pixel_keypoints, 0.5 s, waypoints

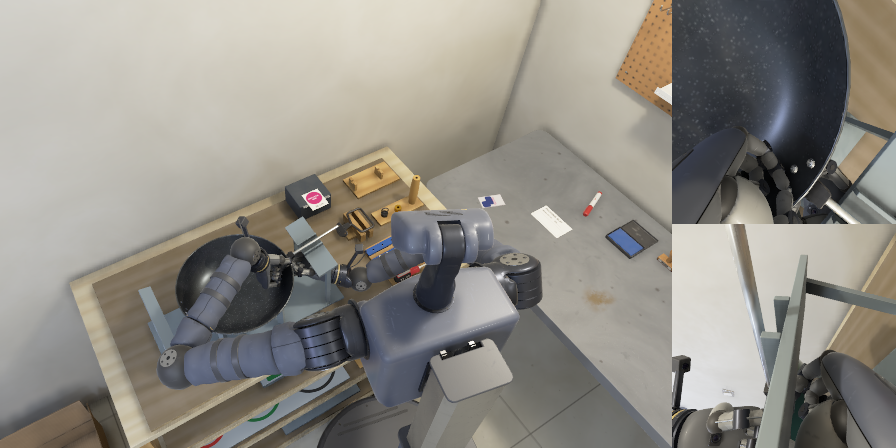R -135 118 1563, -76 12 -63, -59 -53 61, 0, tips 18 36 106, 19 54 108, 6 44 68, -10 41 60, -21 40 55. L -132 121 1559, 78 5 63, 55 -53 -64, 0, tips 18 -36 105, 20 -52 107, 6 -43 68, -10 -41 61, -21 -40 55. Base. Camera 1478, 2 -62 -78

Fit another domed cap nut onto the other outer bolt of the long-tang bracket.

R485551499453564499450558499t501502499i500498500m500500500r500500500l501500501 L415564500454562500450563501t500499500i500502499m500500501r500500500l500500500
